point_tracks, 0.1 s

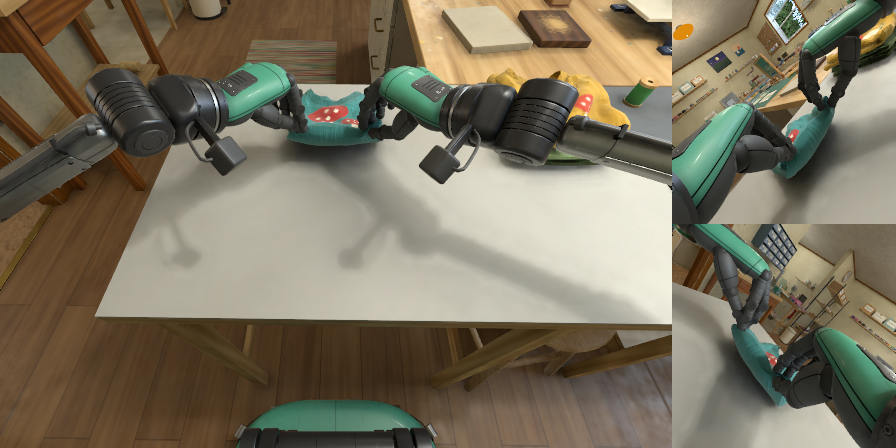R 54 -146 467, -34 15 93, -56 -83 -7, 3, tips 16 39 123, 22 56 125, 4 57 126, -13 57 123, -30 59 111. L -57 -148 463, 34 18 92, -57 82 5, 0, tips 13 -46 125, 22 -48 125, 3 -52 128, -13 -47 122, -28 -49 110. Base. Head 0 46. Camera 1239, 0 -56 -83
0: (418.2, 80.0, 0.355)
1: (375.2, 132.3, 0.468)
2: (367.0, 119.5, 0.466)
3: (0.016, 0.039, 0.123)
4: (0.022, 0.056, 0.125)
5: (0.004, 0.057, 0.126)
6: (-0.013, 0.057, 0.123)
7: (-0.030, 0.059, 0.111)
10: (249.0, 74.4, 0.352)
11: (293.0, 129.7, 0.464)
12: (300.5, 118.5, 0.463)
13: (0.013, -0.046, 0.125)
14: (0.022, -0.048, 0.125)
15: (0.003, -0.052, 0.128)
16: (-0.013, -0.047, 0.122)
17: (-0.028, -0.049, 0.110)
base: (0.000, 0.000, 0.000)
head: (-0.001, 0.801)

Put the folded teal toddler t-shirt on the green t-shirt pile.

0: (420.8, 85.2, 0.356)
1: (384.7, 148.4, 0.470)
2: (359.7, 108.8, 0.464)
3: (0.015, 0.013, 0.124)
4: (0.021, 0.081, 0.125)
5: (0.004, 0.081, 0.125)
6: (-0.013, 0.078, 0.122)
7: (-0.028, 0.079, 0.110)
10: (248.9, 74.3, 0.353)
11: (293.0, 129.7, 0.464)
12: (300.5, 118.5, 0.463)
13: (0.022, -0.089, 0.098)
14: (0.017, -0.024, 0.112)
15: (0.005, -0.035, 0.118)
